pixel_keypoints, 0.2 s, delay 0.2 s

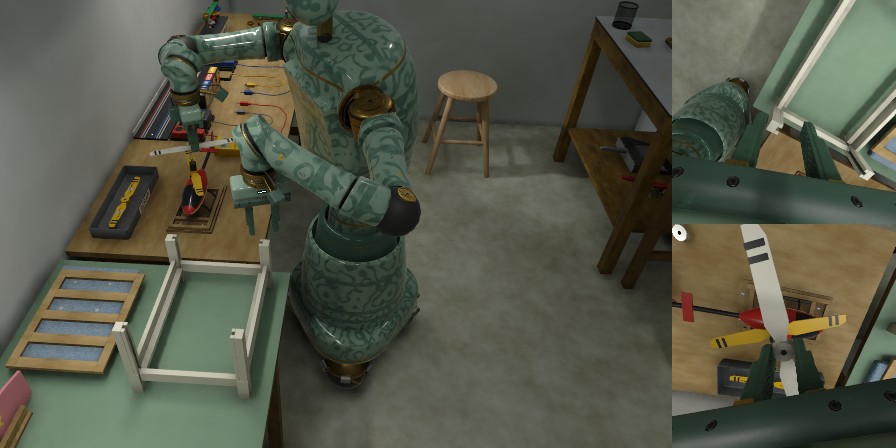R -356 -200 1458, -2 77 64, 36 61 -71, 21. L -150 5 1199, -2 77 64, -97 15 -20, 38. Base. Camera 1768, 2 -76 -65

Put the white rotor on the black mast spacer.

R346318512351377509354387513 L423431500 B500500500
